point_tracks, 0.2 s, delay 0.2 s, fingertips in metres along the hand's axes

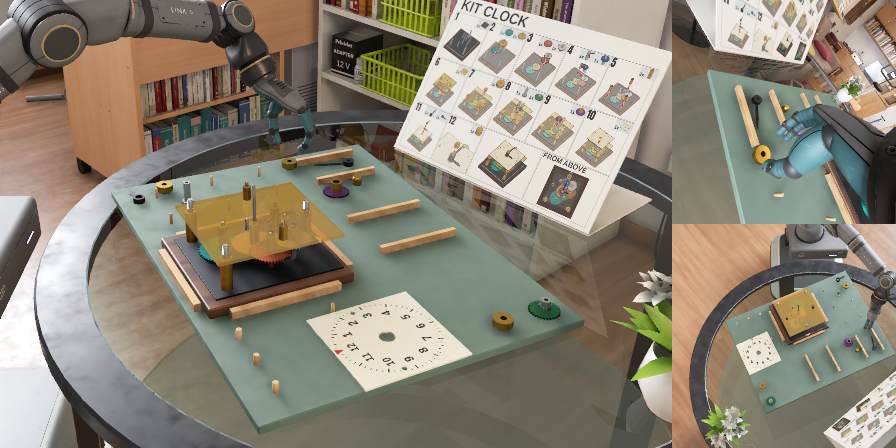R -78 -141 1442, -3 87 49, 88 25 -40, 38, tips 13 14 104, 20 65 105, 5 65 105. Base. Camera 649, 3 -87 -49
0: (289.1, 72.9, 1.383)
1: (274.7, 136.8, 1.453)
2: (303.8, 144.0, 1.430)
3 thumb: (0.013, 0.014, 0.104)
4 index: (0.020, 0.065, 0.105)
5 middle: (0.005, 0.065, 0.105)
base: (0.000, 0.000, 0.000)

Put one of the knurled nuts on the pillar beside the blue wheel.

0: (288.3, 84.9, 1.393)
1: (274.1, 147.9, 1.463)
2: (302.9, 155.2, 1.440)
